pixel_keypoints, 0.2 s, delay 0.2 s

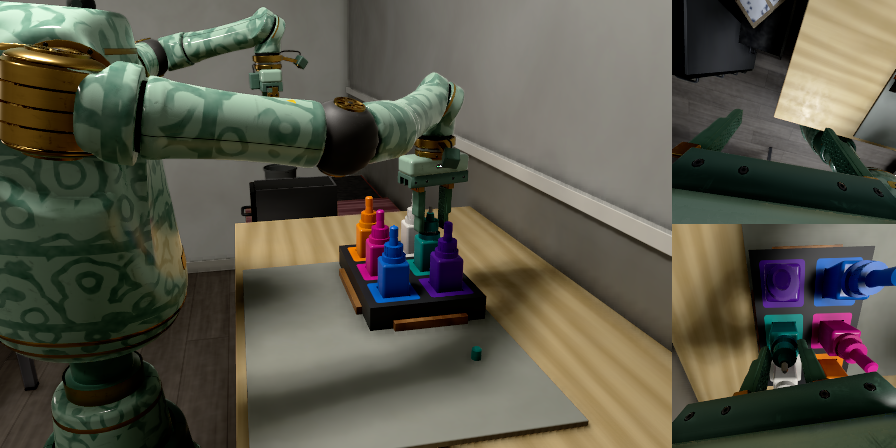R 167 -2 962, 2 95 32, -93 13 -34, 37. L -154 -247 1319, 3 94 33, 24 31 -92, 110. Base. Camera 449, -2 -94 -33

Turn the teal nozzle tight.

R596396500597490515589504484 L432268500 B500500500
